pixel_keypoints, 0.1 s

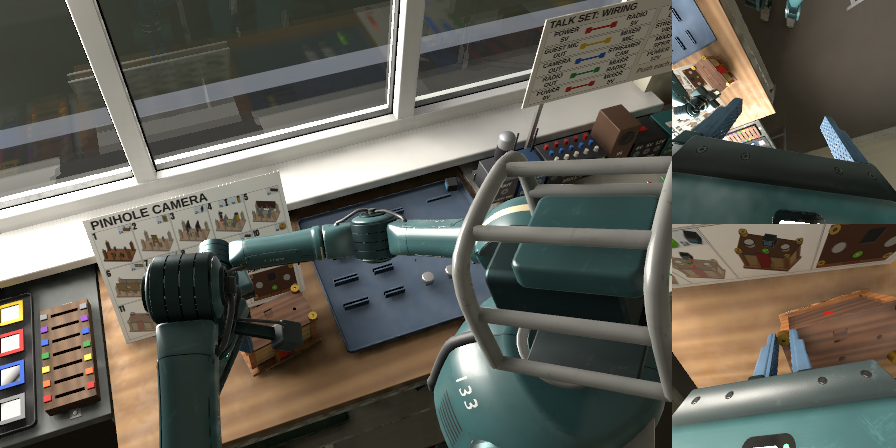R -221 198 1297, 2 64 77, 90 -35 27, 17. L -128 189 701, 2 63 77, -28 74 -60, 110. Base. Camera 1226, -2 -63 -77

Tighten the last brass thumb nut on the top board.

R386590500391640502400635498 L369668500 B500500500
